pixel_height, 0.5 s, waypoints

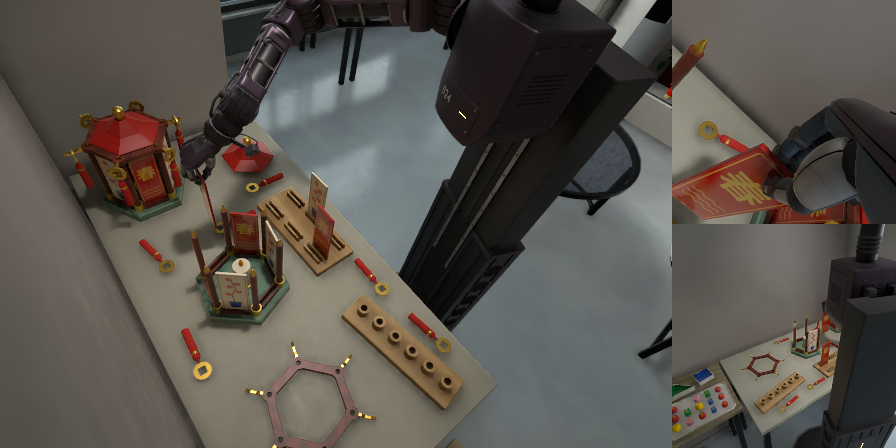R -225 670 624, -10 99 13, -84 -2 -54, 1, tips 12 32 104, 20 45 106, 5 45 105, -9 36 47, -18 35 43. Base. Camera 910, 10 78 61, 99 -12 0

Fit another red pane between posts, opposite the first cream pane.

R209237227499506502499t501510497i499494498m500495497r500500500l500500500 B500500500
